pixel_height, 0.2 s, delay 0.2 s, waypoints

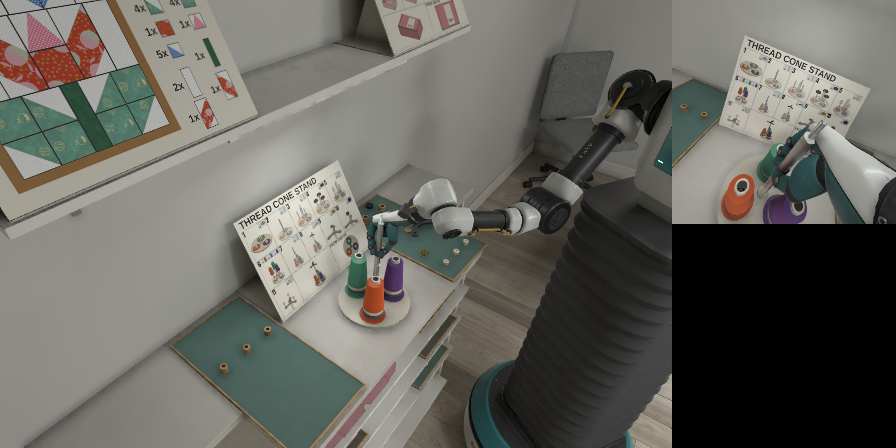R 114 750 870, -20 96 -21, -73 0 69, 8, tips 16 33 123, 24 54 125, 4 58 125, -10 43 56, -22 42 51. Base. Camera 941, 1 61 80, 100 -1 0

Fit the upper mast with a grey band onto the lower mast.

R377256170501500499492t502538479i496484493m501478487r501499500l501499501 B500500500
